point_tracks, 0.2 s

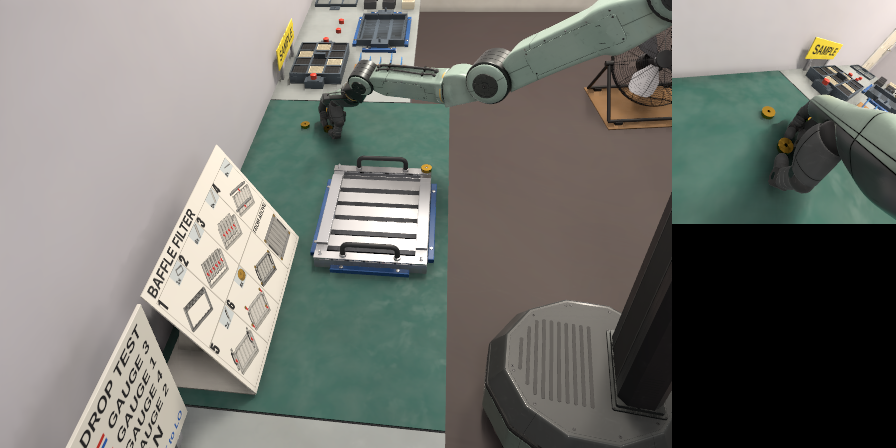R -20 -269 1746, -14 78 61, -37 -61 70, 15, tips 23 32 128, 23 81 130, 8 52 90, -13 48 80. Base. Camera 976, -6 -74 -67
0: (333.5, 93.7, 1.672)
1: (330.2, 134.2, 1.733)
2: (325.8, 128.0, 1.758)
3: (0.023, 0.032, 0.128)
4: (0.023, 0.081, 0.130)
5: (0.008, 0.052, 0.090)
6: (-0.013, 0.048, 0.080)
base: (0.000, 0.000, 0.000)

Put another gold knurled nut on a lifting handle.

0: (333.4, 93.7, 1.672)
1: (329.9, 133.9, 1.735)
2: (325.9, 128.3, 1.757)
3: (0.023, 0.034, 0.129)
4: (0.023, 0.077, 0.131)
